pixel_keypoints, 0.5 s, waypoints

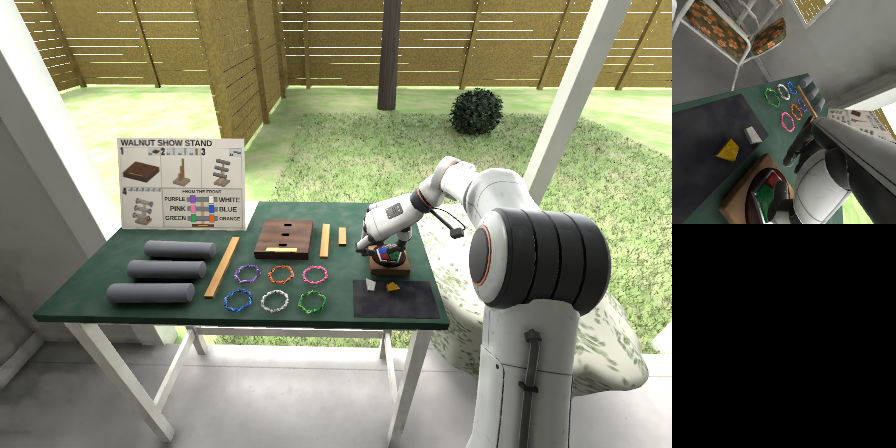R 124 82 866, -4 60 80, -99 10 -13, 14, tips 24 41 155, 25 92 157, 9 61 105, -14 57 93, -30 56 84. Base. Camera 618, 0 -81 -58

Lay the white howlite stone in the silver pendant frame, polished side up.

R550529442545557457537557460t500500500i500500500m500500500r500500500l500500500 B500500500
